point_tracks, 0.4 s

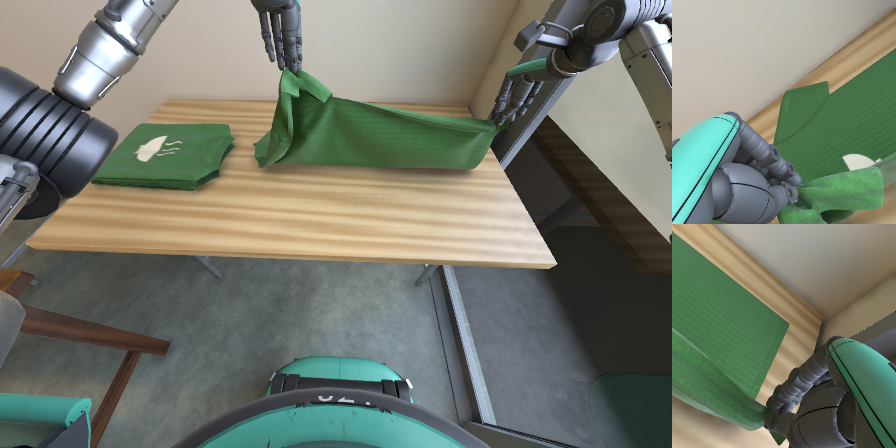R 374 -244 513, 1 59 81, 5 -81 59, 0, tips 17 38 125, 22 52 126, 9 51 126, -12 47 122, -28 49 109. L -83 -320 448, 1 58 81, -3 81 -58, 0, tips 13 -42 124, 21 -52 126, 1 -52 125, -12 -47 122, -28 -49 110. Base. Head 3 46. Camera 1261, -1 -58 -81
0: (535.8, 54.0, 0.416)
1: (500.0, 119.1, 0.508)
2: (496.7, 114.5, 0.519)
3: (0.017, 0.038, 0.125)
4: (0.022, 0.052, 0.126)
5: (0.009, 0.051, 0.126)
6: (-0.012, 0.047, 0.122)
7: (-0.028, 0.049, 0.109)
10: (281.3, -25.9, 0.351)
11: (292.9, 65.2, 0.443)
12: (294.3, 61.2, 0.454)
13: (0.013, -0.042, 0.124)
14: (0.021, -0.052, 0.126)
15: (0.001, -0.052, 0.125)
16: (-0.012, -0.047, 0.122)
17: (-0.028, -0.049, 0.110)
base: (0.000, 0.000, 0.000)
head: (0.051, 0.798)

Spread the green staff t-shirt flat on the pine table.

0: (533.3, 73.1, 0.421)
1: (498.2, 134.2, 0.512)
2: (494.9, 129.3, 0.524)
3: (0.021, 0.082, 0.098)
4: (0.018, 0.025, 0.112)
5: (0.005, 0.038, 0.118)
6: (-0.012, 0.048, 0.122)
10: (281.0, -2.1, 0.355)
11: (292.6, 83.3, 0.446)
12: (293.8, 78.9, 0.458)
13: (0.021, -0.084, 0.098)
14: (0.018, -0.025, 0.112)
15: (0.005, -0.040, 0.119)
16: (-0.012, -0.048, 0.122)
17: (-0.028, -0.050, 0.109)
